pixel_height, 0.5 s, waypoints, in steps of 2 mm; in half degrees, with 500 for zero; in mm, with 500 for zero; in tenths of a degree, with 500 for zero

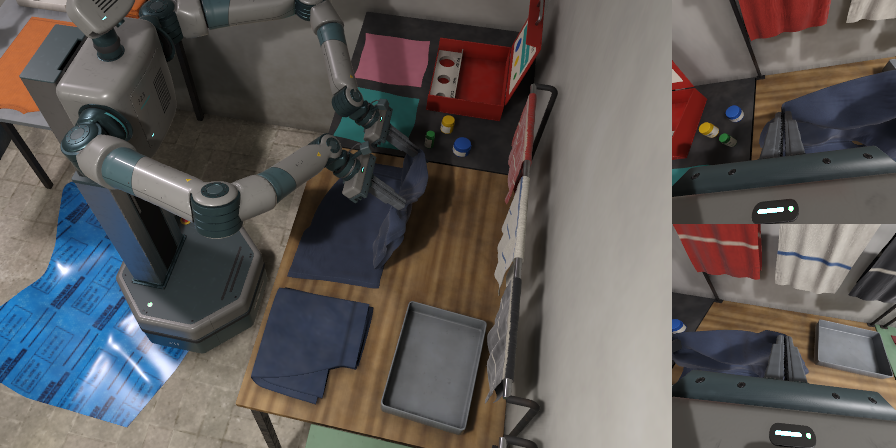R 136 1343 933, 75 64 -16, -22 0 -98, 3. L 196 1434 1185, 75 64 -17, -22 0 -98, 5. Base. Camera 2436, -2 84 54, 100 2 0

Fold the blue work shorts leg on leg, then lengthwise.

R386205540497500488497 L406151497497500488501
